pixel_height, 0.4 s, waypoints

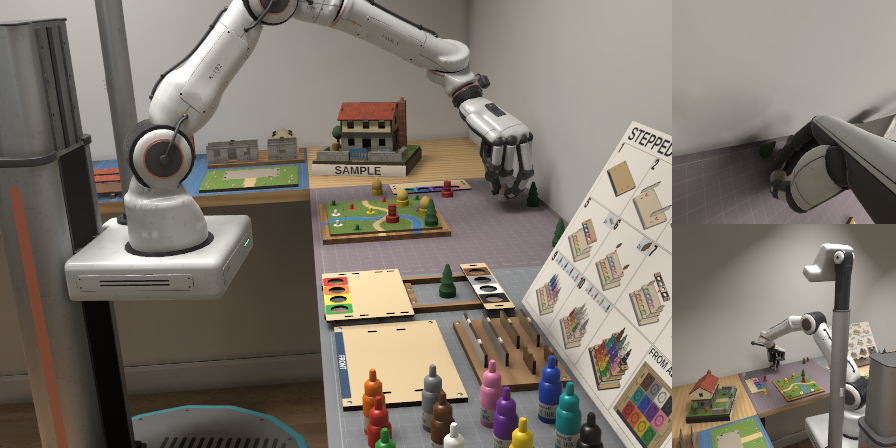R 334 421 1520, 0 100 0, 70 0 -72, 15, tips 22 47 177, 34 82 179, 9 84 178, -14 57 87, -30 57 78. Base. Camera 464, -2 30 95, 100 5 0

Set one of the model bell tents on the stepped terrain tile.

R481164098500511500485t501510497i499495498m500495498r499502494l499502495 B500500500
